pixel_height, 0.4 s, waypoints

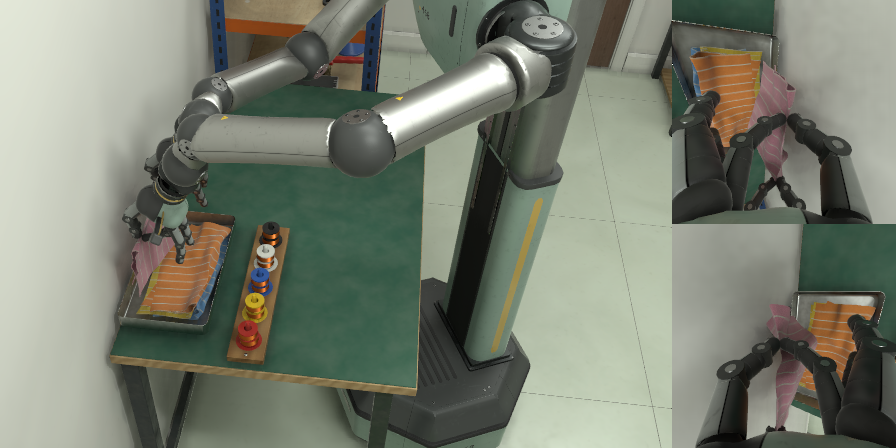R -300 1097 1192, -40 87 27, 91 41 3, 0, tips 0 -13 147, 23 77 145, 0 2 147, -23 86 142. L -317 1099 1042, -43 89 14, -90 -44 4, 0, tips 0 13 146, 23 -77 145, 0 -5 148, -23 -87 142. Base. Camera 1294, 3 71 70, 100 -4 0

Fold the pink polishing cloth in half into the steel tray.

R157183186501499503500t500512495i500500500m500488494r500502499 L137237183500499503500t500489496i500500500m500515493r500499499 B500500500
